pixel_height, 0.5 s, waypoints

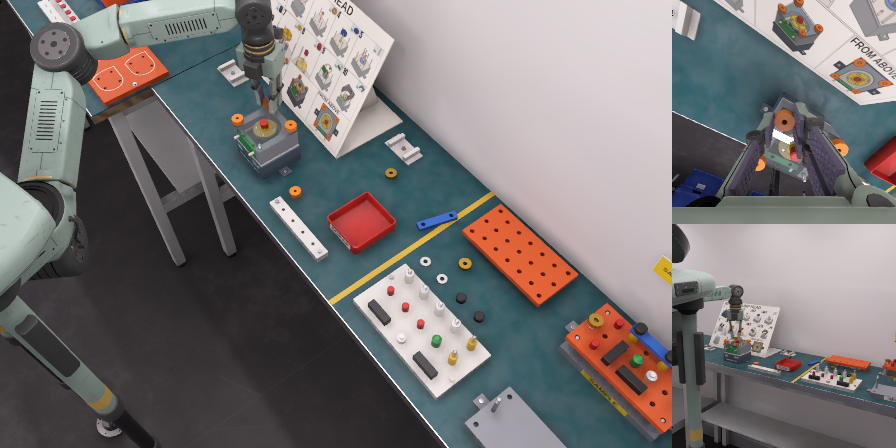R -175 1026 1016, 0 100 0, 92 0 -39, 23. Base. Camera 1144, -2 83 56, 100 3 0

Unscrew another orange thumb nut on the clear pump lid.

R267098118500377500491 B500500500
